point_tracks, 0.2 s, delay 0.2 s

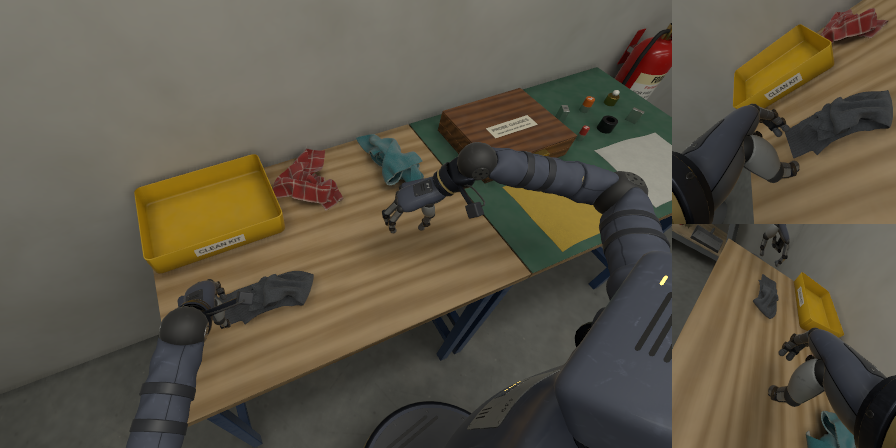R 167 4 887, -2 59 81, -100 0 -2, 51, tips 15 14 125, 23 79 126, 6 80 125, -10 40 66, -21 39 60. L -247 187 826, 12 52 84, 42 74 -52, 50, tips 15 -15 124, 24 -79 126, 6 -79 125, -10 -40 66, -22 -39 60. Base. Camera 875, -1 -59 -81
0: (416.3, 191.2, 0.790)
1: (421.6, 224.9, 0.888)
2: (391.4, 224.9, 0.886)
3: (0.015, 0.014, 0.125)
4: (0.023, 0.079, 0.126)
5: (0.006, 0.080, 0.125)
6: (-0.010, 0.040, 0.066)
7: (-0.021, 0.039, 0.060)
10: (197.8, 287.9, 0.725)
11: (225.7, 323.1, 0.808)
12: (217.4, 295.4, 0.844)
13: (0.015, -0.015, 0.124)
14: (0.024, -0.079, 0.126)
15: (0.006, -0.079, 0.125)
16: (-0.010, -0.040, 0.066)
17: (-0.022, -0.039, 0.060)
base: (0.000, 0.000, 0.000)

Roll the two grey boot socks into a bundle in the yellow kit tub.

0: (416.2, 191.2, 0.790)
1: (421.5, 224.8, 0.888)
2: (391.3, 224.8, 0.887)
10: (201.8, 276.8, 0.776)
11: (225.7, 311.9, 0.858)
12: (218.3, 285.9, 0.895)
13: (0.015, -0.014, 0.124)
17: (-0.021, -0.039, 0.060)
